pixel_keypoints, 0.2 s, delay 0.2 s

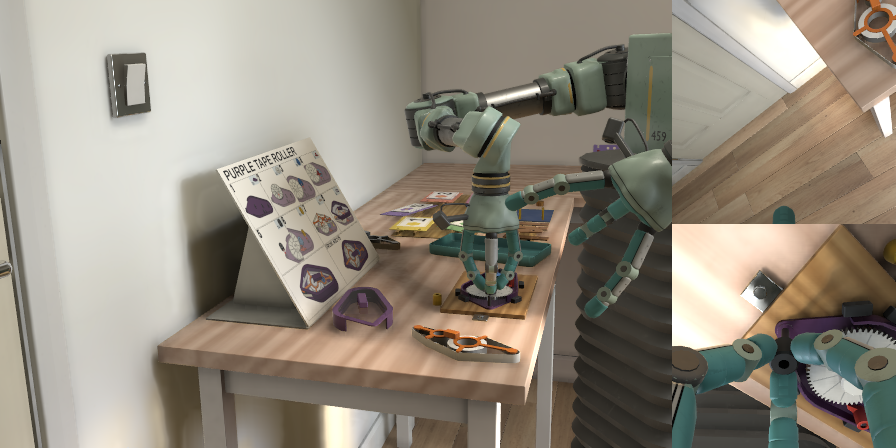R 250 95 1253, 4 97 23, 16 -23 96, 12, tips 0 -14 146, 12 7 146, -13 7 146. L 262 26 886, -68 57 46, 48 -14 87, 142, tips 0 82 147, 71 -41 147, -71 -41 147. Base. Camera 441, -4 -97 -23

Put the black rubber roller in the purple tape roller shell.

R652482500651592505651586496t500511494i485491491m515492491 L815440500740517500709551500 B500500500
